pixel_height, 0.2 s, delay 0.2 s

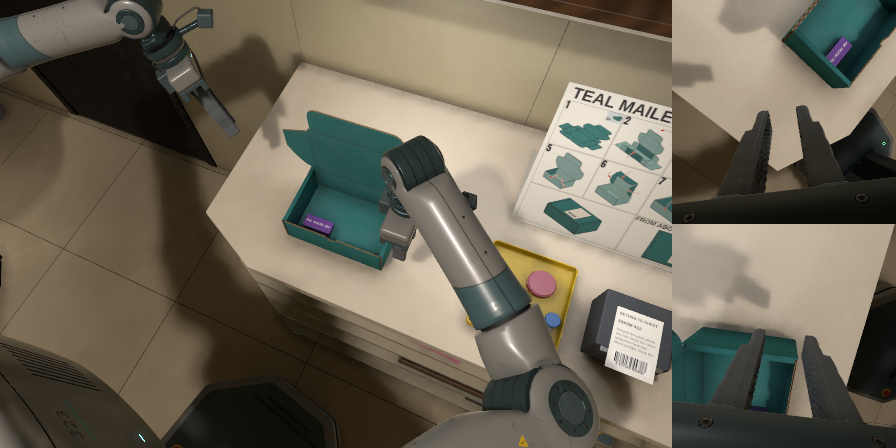R 58 807 357, 0 100 0, -41 0 -91, 38. L -271 717 583, 31 94 -15, 40 -27 -88, 26. Base. Camera 934, -8 89 44, 100 9 0

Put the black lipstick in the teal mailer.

R469279103499500500500 L228124218 B500500500
